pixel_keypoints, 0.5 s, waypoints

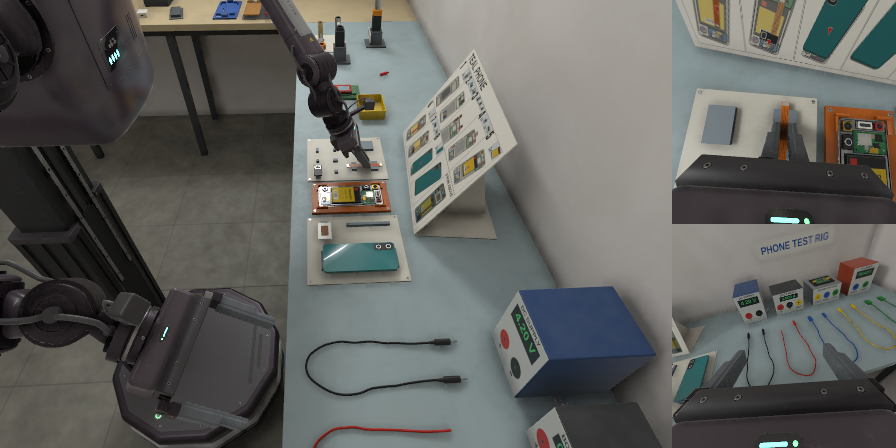R -102 172 468, 88 39 27, -15 77 -62, 110. L 79 -172 1070, 50 58 64, 5 73 -69, 11. Base. Camera 681, 0 -69 -73

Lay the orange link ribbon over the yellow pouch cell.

R314666500429638500398800500 L505351481527404485526397480 B500500500
